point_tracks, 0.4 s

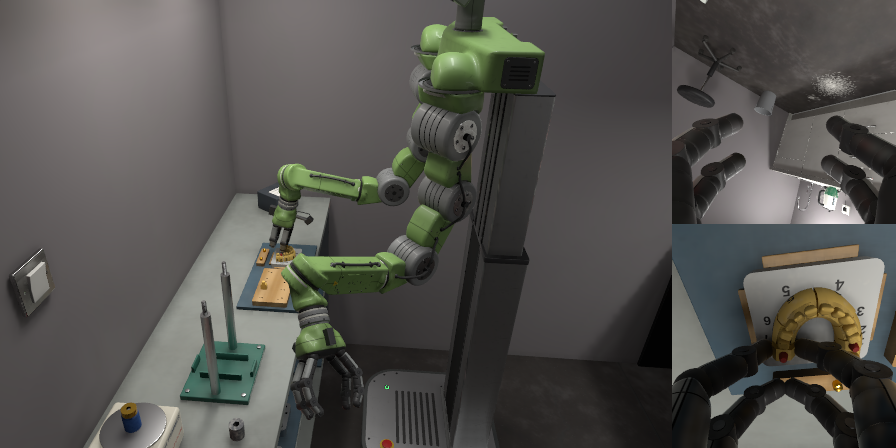R -186 68 1700, -22 83 51, -17 48 -86, 15, tips 18 -15 147, 18 15 146, -18 7 146, -18 -6 146. L -6 336 959, 23 92 -33, 82 0 57, 66, tips 18 41 147, 18 -41 147, -18 -41 147, -18 41 147. Base. Camera 1711, 1 -88 -48
0: (284.6, 212.7, 1.639)
1: (279.7, 240.9, 1.714)
2: (276.9, 246.3, 1.685)
3: (0.018, -0.015, 0.147)
4: (0.018, 0.015, 0.146)
5: (-0.018, 0.007, 0.146)
6: (-0.018, -0.006, 0.146)
10: (317.6, 340.0, 0.998)
11: (350.3, 399.8, 0.983)
12: (311.8, 409.0, 0.934)
13: (0.018, 0.041, 0.147)
14: (0.018, -0.041, 0.147)
15: (-0.018, -0.041, 0.147)
16: (-0.018, 0.041, 0.147)
base: (0.000, 0.000, 0.000)

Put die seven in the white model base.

0: (284.8, 214.1, 1.641)
1: (279.3, 243.3, 1.710)
2: (277.7, 246.4, 1.693)
3: (0.018, -0.014, 0.147)
4: (0.018, 0.014, 0.146)
5: (-0.018, 0.006, 0.146)
6: (-0.018, -0.005, 0.146)
10: (317.6, 340.1, 0.998)
11: (350.3, 399.9, 0.983)
12: (311.8, 409.2, 0.934)
